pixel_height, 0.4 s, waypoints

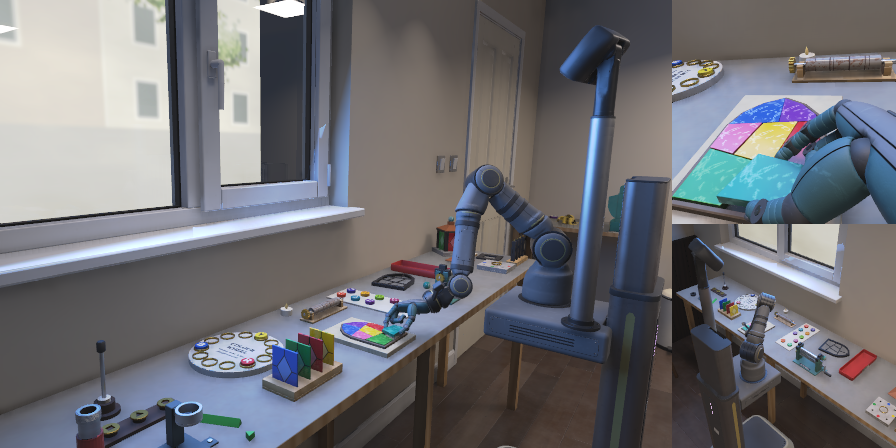R 165 488 1238, -53 62 -58, -74 0 68, 25, tips 13 12 104, 13 62 105, 6 37 54. Base. Camera 524, 0 16 99, 100 -2 0

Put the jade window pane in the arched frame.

R393328035500501499504t500497500i500503500m500500500 B500500500
